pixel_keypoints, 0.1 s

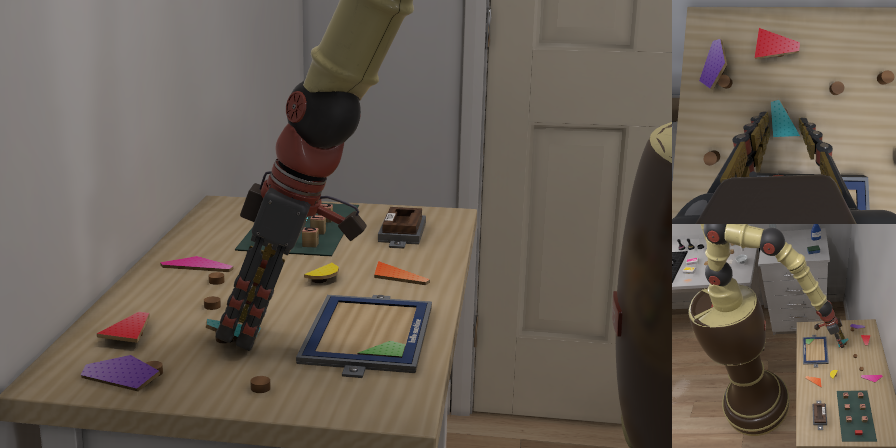R -111 115 1239, -35 87 35, 13 -33 94, 49. Base. Camera 533, -1 -95 -32

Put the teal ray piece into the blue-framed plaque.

R441513500403657500415622500 B500500500
